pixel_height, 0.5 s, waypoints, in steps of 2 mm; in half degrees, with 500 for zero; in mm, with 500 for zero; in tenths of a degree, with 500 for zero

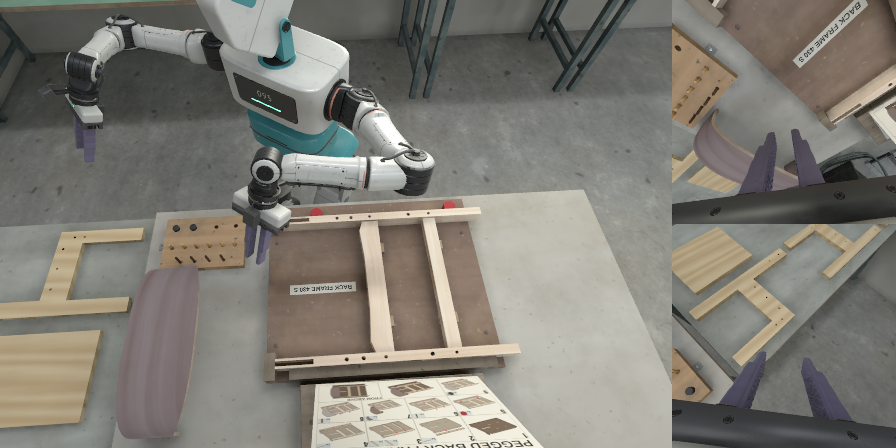R -733 854 707, -39 87 -31, -63 0 77, 54. L -202 847 374, -23 90 -38, 84 -1 -54, 24. Base. Camera 1911, 0 88 48, 100 0 0

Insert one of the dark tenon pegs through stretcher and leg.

R084150528500500500500 L192243514509528492500 B500500500
